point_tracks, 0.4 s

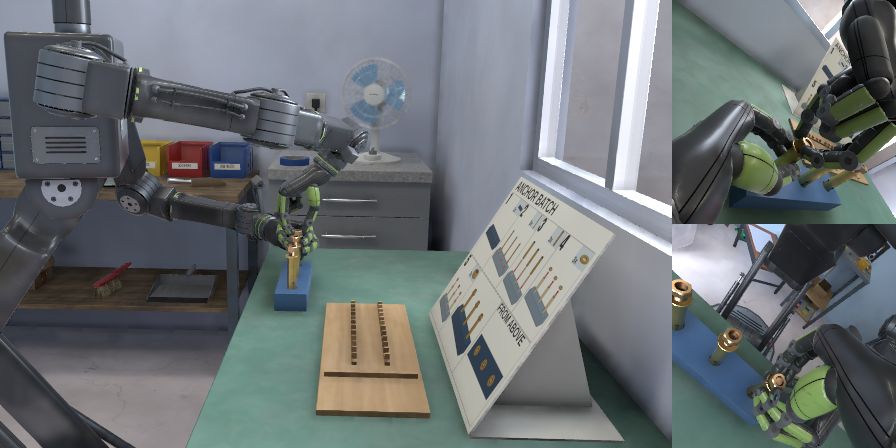R -82 10 1390, -5 98 21, -98 -1 -20, 11, tips 14 33 123, 24 60 125, 6 58 124, -10 43 56, -22 42 51. L -82 45 1401, 10 36 -93, -99 0 -10, 11, tips 16 -32 124, 24 -58 125, 6 -59 125, -10 -43 56, -22 -41 51. Base. Camera 441, 2 -97 -23
0: (298.3, 171.3, 1.364)
1: (303.6, 227.9, 1.393)
2: (288.8, 227.8, 1.387)
3: (0.014, 0.033, 0.123)
4: (0.024, 0.060, 0.125)
5: (0.006, 0.058, 0.124)
6: (-0.010, 0.043, 0.056)
7: (-0.022, 0.042, 0.051)
10: (294.2, 223.6, 1.512)
11: (289.1, 244.4, 1.399)
12: (303.9, 244.2, 1.402)
13: (0.016, -0.032, 0.124)
14: (0.024, -0.058, 0.125)
15: (0.006, -0.059, 0.125)
16: (-0.010, -0.043, 0.056)
17: (-0.022, -0.041, 0.051)
base: (0.000, 0.000, 0.000)

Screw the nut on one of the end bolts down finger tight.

0: (298.2, 172.1, 1.362)
1: (299.9, 229.6, 1.381)
2: (292.4, 228.0, 1.393)
3: (0.017, 0.051, 0.117)
4: (0.022, 0.049, 0.122)
5: (0.005, 0.051, 0.121)
7: (-0.021, 0.041, 0.052)
10: (293.9, 224.3, 1.512)
11: (291.4, 245.1, 1.400)
12: (300.8, 245.1, 1.402)
13: (0.016, -0.050, 0.119)
14: (0.022, -0.048, 0.122)
15: (0.006, -0.051, 0.121)
16: (-0.010, -0.042, 0.056)
17: (-0.021, -0.041, 0.051)
